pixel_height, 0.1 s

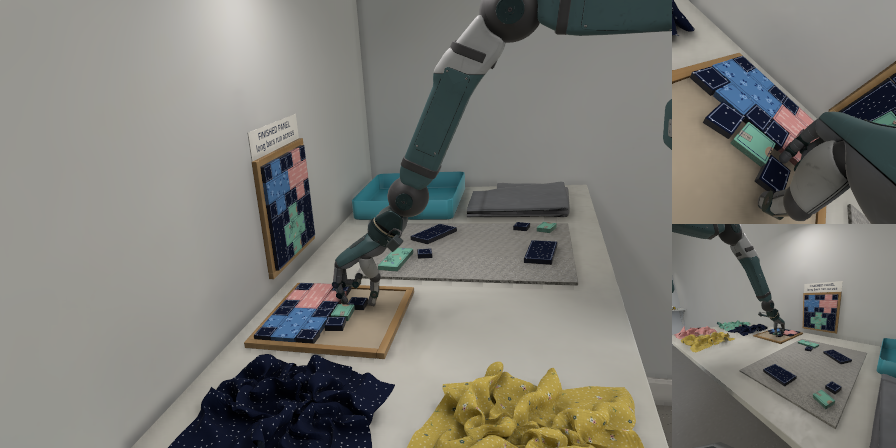R -8 494 1044, 0 100 -2, -94 0 34, 26, tips 15 18 124, 15 75 125, 6 43 74. Base. Camera 518, -3 30 95, 99 10 0

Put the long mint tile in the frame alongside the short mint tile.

R357297025502500505501t500500500m500500500 B500500500
